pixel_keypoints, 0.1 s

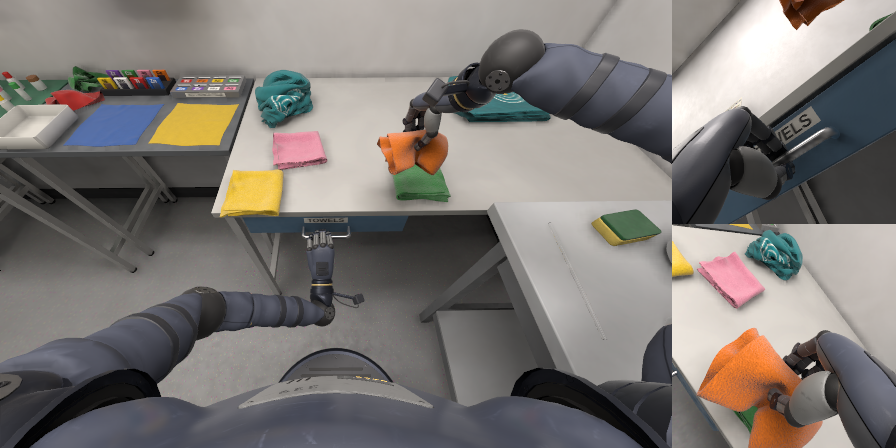R 179 -182 546, 0 56 83, -43 -75 51, 18, tips 19 35 123, 20 68 125, 4 68 124, -12 65 122, -28 66 109. L -26 35 752, -1 -64 77, 0 77 64, 0, tips 15 -41 122, 17 -52 122, 4 -52 122, -12 -54 122, -28 -58 109. Base. Head 0 56. Camera 1373, 0 -56 -83

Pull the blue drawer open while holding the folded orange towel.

R597294495582381503576372490t498513495i501490498m500498499r500499500l500501500 L490565488491522489491515489t506466480i503515493m500503498r500500500l500502500
